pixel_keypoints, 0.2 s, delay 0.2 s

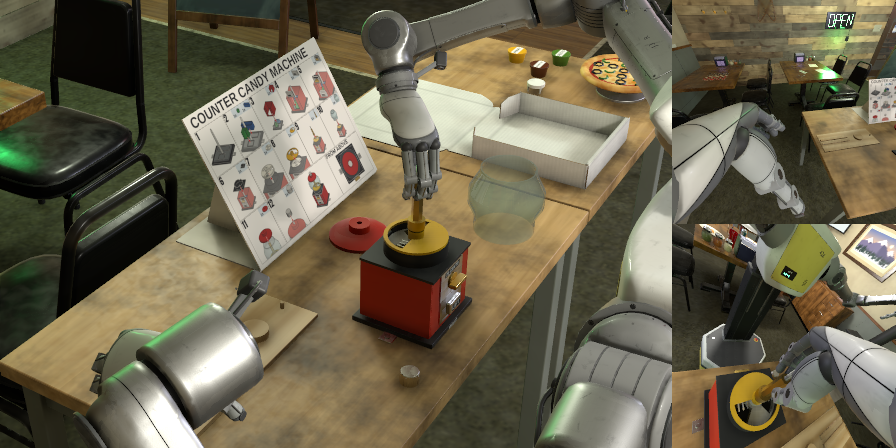R 130 -61 1664, 1 87 49, 27 47 -84, 23, tips 15 31 134, 25 70 136, 6 70 135, -11 71 131. L -151 160 1050, 22 44 87, 91 22 -34, 104, tips 9 10 133, 25 -112 135, 6 -113 135, -11 -113 131. Base. Camera 1092, 0 -84 -54

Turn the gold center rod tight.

R580338497567437494596444505t500500500i500500500m500500500 L299681500402767500294717500t500500500m500500500 B500500500
